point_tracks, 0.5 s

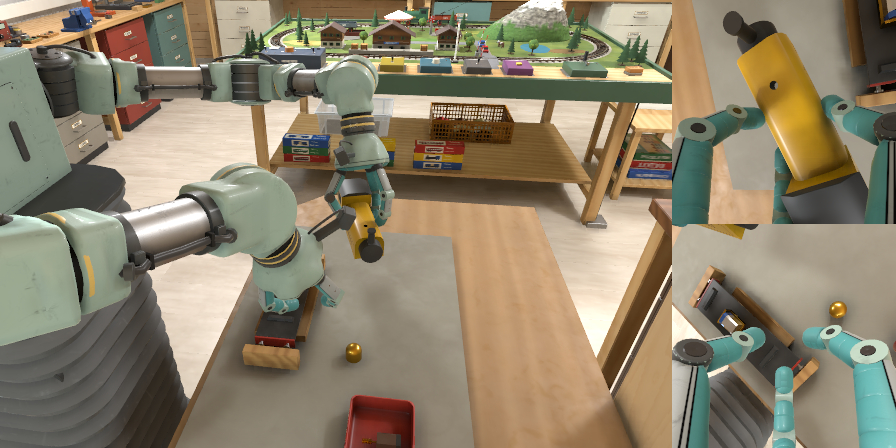R -38 95 659, 20 47 86, 3 87 -49, 39, tips 0 -28 147, 24 14 147, -24 14 147. L 58 -9 826, 12 98 13, -99 14 -10, 51, tips 0 44 146, 21 -15 145, -27 -16 145. Base. Camera 574, -1 -84 -55
0: (283.1, 254.9, 0.556)
1: (307.8, 270.6, 0.673)
2: (308.1, 310.0, 0.644)
3: (0.000, -0.028, 0.147)
4: (0.024, 0.014, 0.147)
5: (-0.024, 0.014, 0.147)
10: (359.6, 150.3, 0.811)
11: (347.9, 220.5, 0.822)
12: (386.9, 215.2, 0.829)
13: (0.000, 0.044, 0.146)
14: (0.021, -0.015, 0.145)
15: (-0.027, -0.016, 0.145)
base: (0.000, 0.000, 0.000)

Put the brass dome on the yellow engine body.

0: (303.6, 296.3, 0.510)
1: (336.9, 317.1, 0.619)
2: (345.0, 358.8, 0.581)
3: (0.000, -0.027, 0.147)
10: (305.1, 163.8, 0.729)
11: (289.5, 239.2, 0.745)
12: (324.0, 239.2, 0.740)
13: (0.000, 0.022, 0.141)
14: (0.019, 0.001, 0.141)
15: (-0.026, -0.004, 0.143)
